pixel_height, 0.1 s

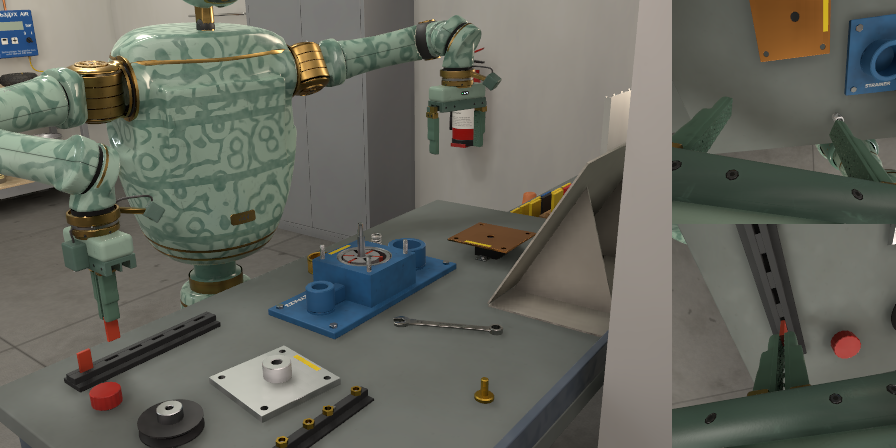R -342 399 870, 0 100 0, 73 0 -68, 4. L 237 279 1359, 0 100 0, -87 0 -49, 103. Base. Camera 491, -1 31 95, 100 4 0

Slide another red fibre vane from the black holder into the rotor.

R131291112501519499496 L456143212 B500500500
